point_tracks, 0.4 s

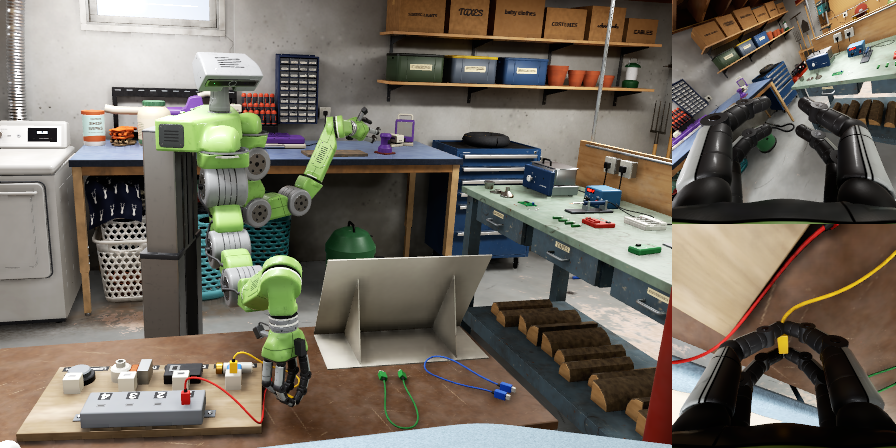R -100 355 1266, 3 98 21, 65 -18 74, 0, tips 18 -5 145, 18 5 145, -18 7 147, -18 -8 146. L 139 -373 2421, 56 -10 82, 68 63 -39, 29, tips 18 23 147, 18 -23 146, -18 -23 146, -18 23 146. Base. Camera 726, 4 -96 -26
0: (283.8, 340.4, 1.242)
1: (283.2, 396.9, 1.259)
2: (290.1, 393.2, 1.274)
3: (0.018, -0.005, 0.145)
4: (0.018, 0.005, 0.145)
5: (-0.018, 0.007, 0.147)
6: (-0.018, -0.008, 0.146)
10: (354.0, 127.6, 2.322)
11: (374.7, 132.1, 2.412)
12: (365.9, 125.0, 2.431)
13: (0.018, 0.023, 0.147)
14: (0.018, -0.023, 0.146)
15: (-0.018, -0.023, 0.146)
16: (-0.018, 0.023, 0.146)
base: (0.000, 0.000, 0.000)

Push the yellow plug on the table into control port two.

0: (291.4, 351.9, 1.251)
1: (290.8, 407.9, 1.268)
2: (297.5, 404.1, 1.283)
3: (0.018, 0.022, 0.127)
4: (0.018, -0.034, 0.115)
5: (-0.018, -0.037, 0.112)
6: (-0.018, 0.034, 0.114)
10: (354.1, 127.6, 2.322)
11: (374.7, 132.1, 2.411)
12: (366.0, 125.0, 2.430)
